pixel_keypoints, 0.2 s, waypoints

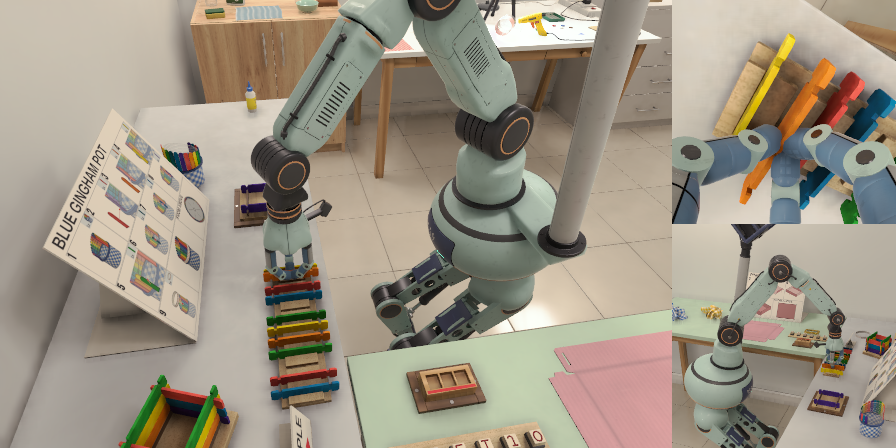R -90 94 846, -1 75 66, 17 65 -74, 0, tips 0 -10 146, 5 4 145, -5 4 145. Base. Camera 674, 1 -75 -66

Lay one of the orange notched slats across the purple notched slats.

R447480471449537490452567457t500527481i469481470m530482470 B499500500
